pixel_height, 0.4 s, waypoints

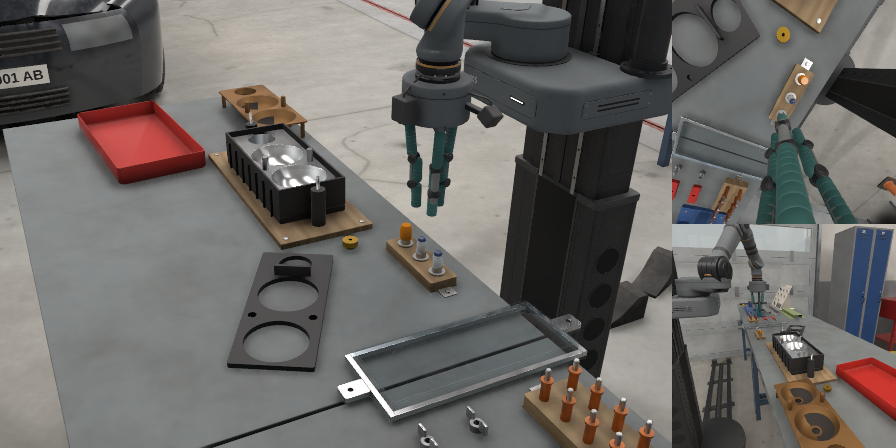R 142 526 1034, 0 100 0, -10 0 100, 26. Base. Camera 667, 0 48 88, 100 0 0

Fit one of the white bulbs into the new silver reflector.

R438240076499520499500 B500500500
